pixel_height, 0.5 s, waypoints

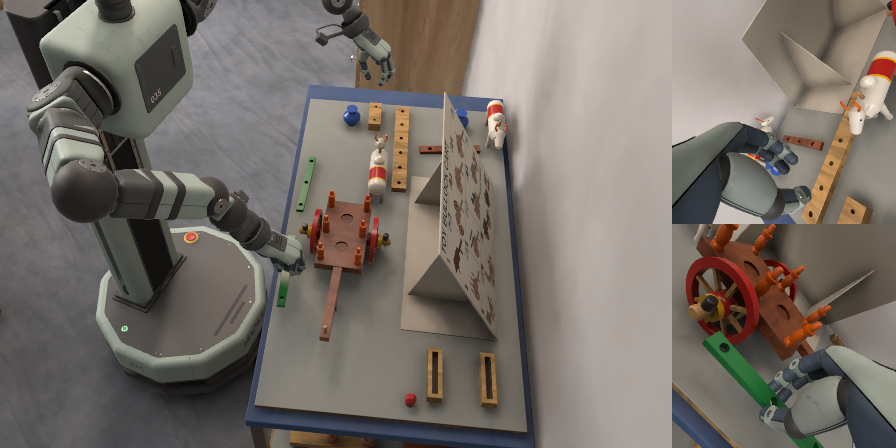R -81 1088 754, 0 100 -1, 100 -1 -10, 12, tips 12 26 105, 20 51 106, 5 51 105, -9 35 50. L 107 987 1226, 7 100 -3, -88 8 47, 22, tips 12 -22 104, 20 -57 106, 5 -57 105, -8 -34 56. Base. Camera 1171, 1 78 62, 100 -2 0

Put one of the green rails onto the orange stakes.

R317228167500503501488t501508498i499496499m500496498r500500500 L374077184t500501500i500499500m500500500r500500500 B500500500
